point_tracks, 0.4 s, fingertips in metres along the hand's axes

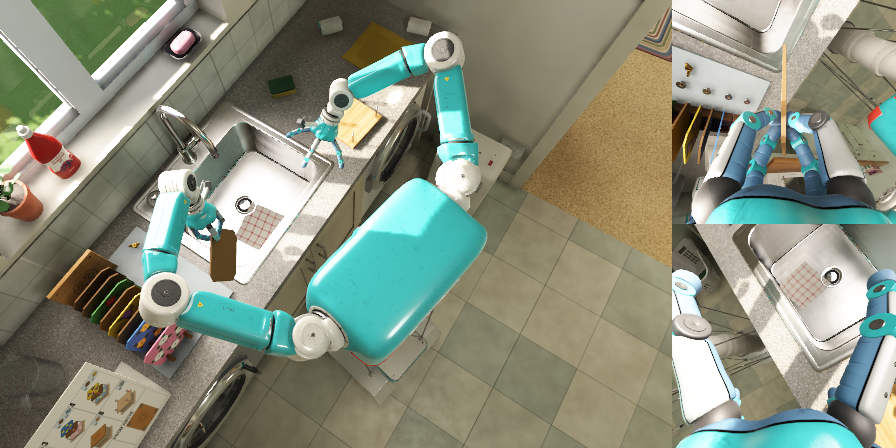R -68 -217 1393, -39 66 64, 31 -56 77, 126, tips 0 -92 109, 93 0 110, 0 92 111, -93 0 110. L -334 29 1248, 19 58 79, 77 -59 24, 4, tips 0 9 122, 9 0 122, 0 -9 122, -9 0 122. Base. Camera 1438, -3 -35 -93
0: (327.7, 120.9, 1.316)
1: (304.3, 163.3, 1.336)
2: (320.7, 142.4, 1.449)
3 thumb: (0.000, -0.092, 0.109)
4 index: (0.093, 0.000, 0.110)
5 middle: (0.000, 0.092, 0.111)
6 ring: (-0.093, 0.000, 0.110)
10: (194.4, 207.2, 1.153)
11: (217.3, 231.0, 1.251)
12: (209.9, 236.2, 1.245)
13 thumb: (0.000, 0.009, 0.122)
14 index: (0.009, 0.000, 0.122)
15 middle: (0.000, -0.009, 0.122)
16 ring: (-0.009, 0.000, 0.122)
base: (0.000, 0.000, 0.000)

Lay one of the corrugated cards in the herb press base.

0: (319.2, 136.6, 1.282)
1: (294.9, 179.8, 1.277)
2: (306.1, 161.6, 1.404)
5 middle: (0.000, 0.094, 0.110)
10: (212.9, 196.1, 1.182)
11: (244.4, 204.9, 1.283)
12: (241.9, 211.5, 1.282)
13 thumb: (0.000, -0.006, 0.113)
14 index: (-0.012, 0.000, 0.108)
15 middle: (0.000, 0.012, 0.108)
16 ring: (0.012, 0.000, 0.108)
